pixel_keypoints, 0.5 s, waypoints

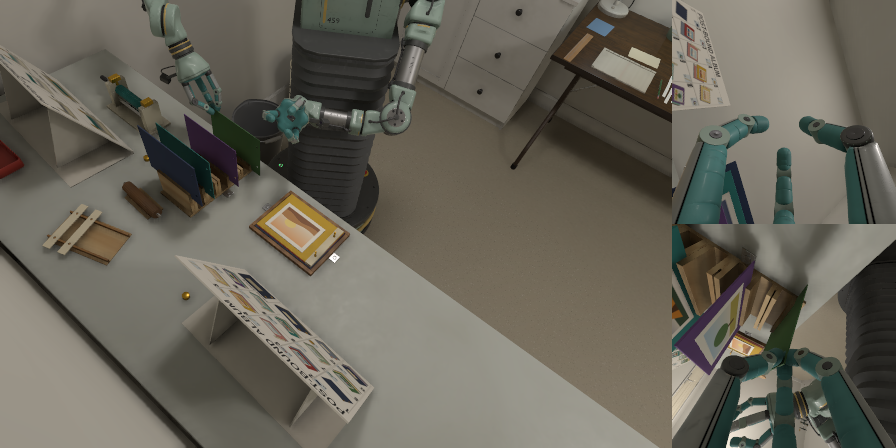R -341 -322 1171, 36 79 50, 61 -60 51, 0, tips 0 -8 146, 5 3 146, -5 4 147. L -127 -251 1023, -8 34 -94, 66 -69 -31, 40, tips 0 28 147, 24 -14 146, -24 -14 147. Base. Camera 968, 12 -56 -82

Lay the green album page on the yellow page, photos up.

R354249452372319452384309459t500520488i479487482m525485479 L456338500456329499439361501t500500500i500500500m500500500 B500500500
